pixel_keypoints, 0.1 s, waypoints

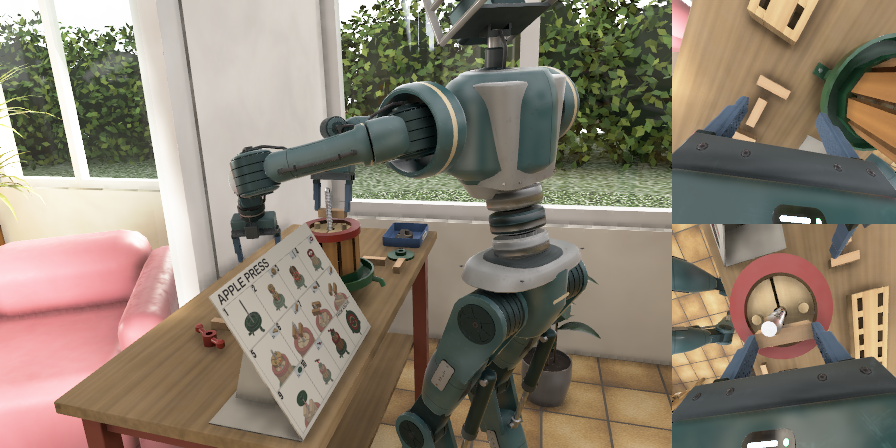R -10 -46 1472, -2 99 11, -93 -5 35, 75. L -201 84 1450, 9 88 47, 100 -6 -7, 94. Base. Camera 648, -6 -95 -30

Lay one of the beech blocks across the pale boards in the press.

R496406500510474501481472499 L411521524440580513402576533 B500500500
